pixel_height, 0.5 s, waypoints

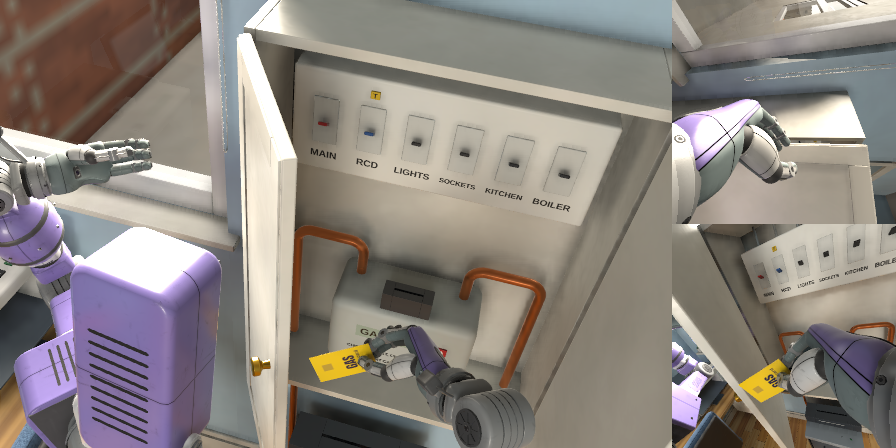R 94 730 545, -74 62 25, 26 -7 96, 0, tips 16 47 120, 21 58 123, 4 59 126, -15 123 115. L -268 600 826, 91 -37 -19, -34 -39 -86, 26, tips 15 -26 124, 20 -67 126, 4 -67 125, -13 -67 122. Camera 1031, 5 66 75, 100 -7 0

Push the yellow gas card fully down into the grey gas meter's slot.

R412314249495513428500t501513494i500491497m500496498r500500500 L133149431500500500501t500500500i500501500m500500500r500501499
